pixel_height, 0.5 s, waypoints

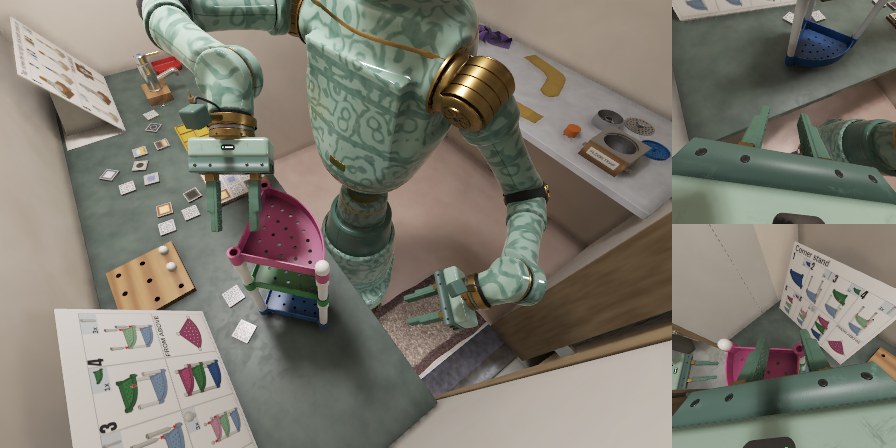R -139 374 252, 3 62 -78, -100 0 -3, 44. L 181 636 211, -72 69 -2, 1 5 100, 40. Base. Camera 754, 2 83 56, 100 -3 0

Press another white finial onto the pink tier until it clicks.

R194234238500536500500 L411309118 B500500500
